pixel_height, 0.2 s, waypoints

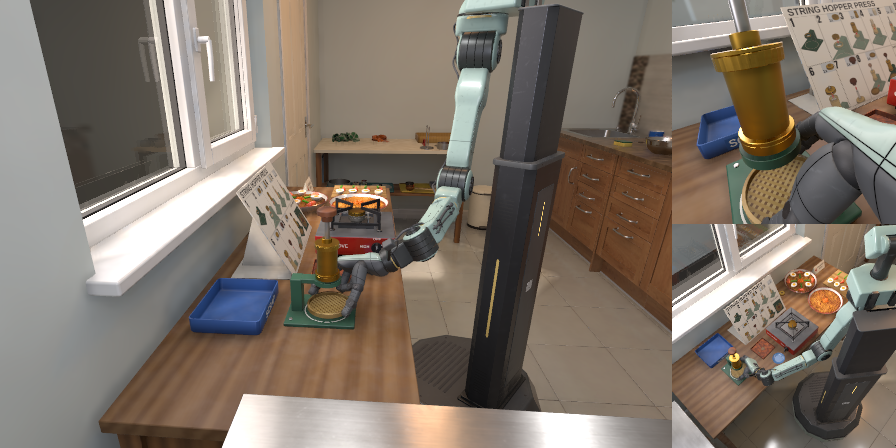R -16 525 870, -55 71 -44, -68 -7 73, 99, tips 20 -2 149, 31 111 151, 8 121 150, -14 52 67. Base. Camera 561, 0 35 94, 100 1 0

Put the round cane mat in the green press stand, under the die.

R329301031500500500485t500508501i500500500m500492501r500500500 B500500500
